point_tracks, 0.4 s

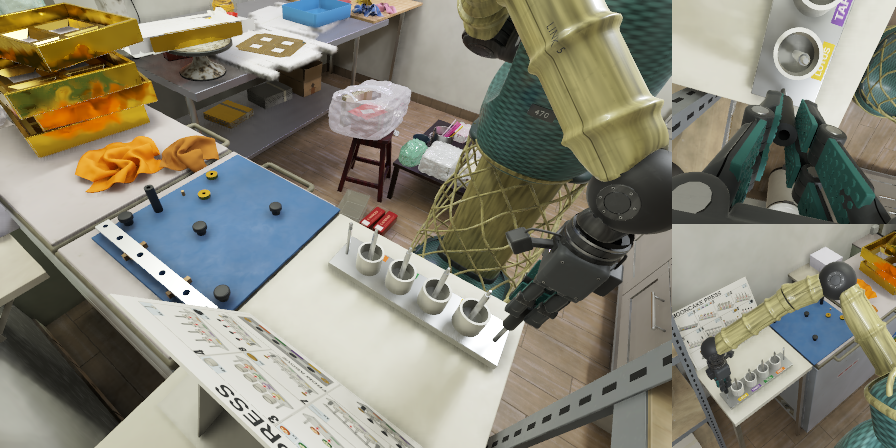R 296 126 497, -6 69 72, 57 -57 59, 15. Camera 567, 7 -69 -72
0: (574.3, 257.1, 0.410)
1: (524.9, 313.0, 0.486)
2: (529.9, 296.7, 0.507)

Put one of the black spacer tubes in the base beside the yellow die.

0: (552.2, 279.9, 0.447)
1: (510.7, 325.2, 0.528)
2: (513.7, 316.2, 0.539)
